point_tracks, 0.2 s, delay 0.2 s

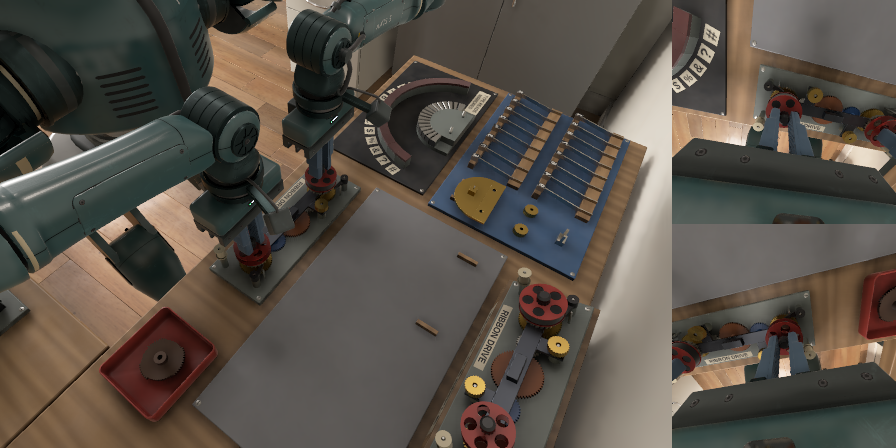R -120 23 582, -2 58 82, -57 67 -49, 14. L -25 -93 659, -2 58 82, -57 66 -49, 14. Base. Camera 550, 2 -58 -81
0: (235.0, 183.0, 0.484)
1: (257.6, 231.0, 0.590)
2: (241.6, 247.4, 0.574)
10: (318.4, 103.4, 0.561)
11: (312.8, 171.1, 0.651)
12: (325.2, 158.5, 0.667)
base: (0.000, 0.000, 0.000)

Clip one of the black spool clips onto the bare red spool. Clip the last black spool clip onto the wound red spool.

0: (235.2, 183.0, 0.484)
1: (254.4, 234.2, 0.587)
2: (244.9, 244.0, 0.577)
10: (318.9, 107.1, 0.566)
11: (315.8, 171.2, 0.659)
12: (323.1, 163.7, 0.669)
